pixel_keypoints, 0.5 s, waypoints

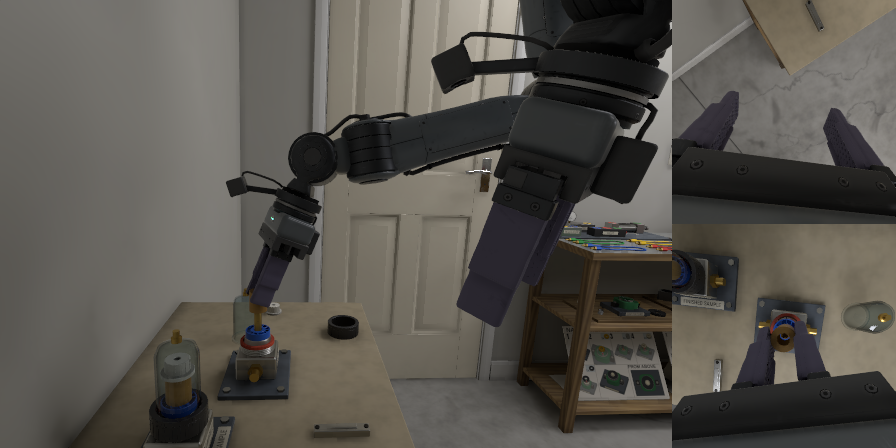R -111 100 581, -39 92 4, -36 -19 91, 25. L 125 41 292, -24 91 33, 61 -12 78, 94. Base. Camera 344, 4 -98 -19

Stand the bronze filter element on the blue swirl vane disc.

R455518510427638514421622506 L740337502687557501644612502 B500500500
